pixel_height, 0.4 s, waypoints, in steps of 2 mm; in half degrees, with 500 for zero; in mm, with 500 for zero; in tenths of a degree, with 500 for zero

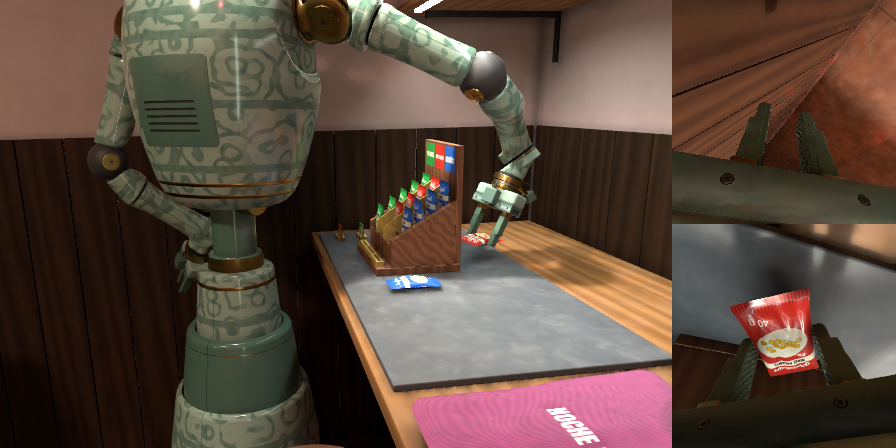R 340 316 1228, -41 91 -11, 56 16 -81, 53. L -437 484 1416, -46 80 39, 31 55 -77, 26. Base. Camera 1179, 0 22 98, 100 2 0

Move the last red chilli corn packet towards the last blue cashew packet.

R490246434500444488498 L182283347 B500500500
